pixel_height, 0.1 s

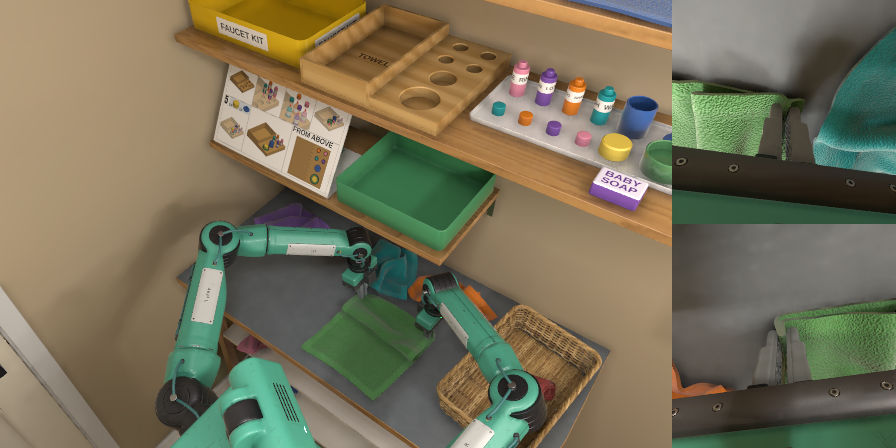R 213 1343 888, -6 100 4, -65 -1 -76, 6. L 31 1342 1028, 6 100 -5, 62 0 79, 5. Base. Camera 1362, -3 71 70, 100 4 0

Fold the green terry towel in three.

R428331018500500500499 L361292020500500500510 B500500500
